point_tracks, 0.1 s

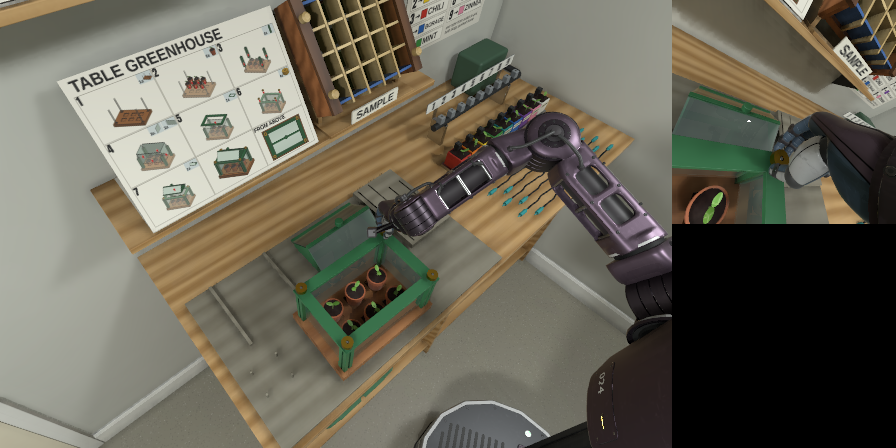R 113 15 937, -2 60 80, -18 -79 59, 15, tips 13 26 104, 20 52 105, 5 54 105, -8 34 48, -18 35 43. Base. Camera 926, 2 -60 -80
0: (390.3, 195.5, 0.841)
1: (385.5, 235.4, 0.927)
2: (381.7, 223.4, 0.947)
3: (0.013, 0.026, 0.104)
4: (0.020, 0.052, 0.105)
5: (0.005, 0.054, 0.105)
6: (-0.008, 0.034, 0.048)
7: (-0.018, 0.035, 0.043)
base: (0.000, 0.000, 0.000)

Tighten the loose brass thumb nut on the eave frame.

0: (390.2, 195.0, 0.841)
1: (384.8, 232.4, 0.931)
2: (382.6, 225.4, 0.943)
3: (0.015, 0.045, 0.097)
4: (0.018, 0.044, 0.102)
5: (0.005, 0.044, 0.101)
7: (-0.018, 0.036, 0.043)
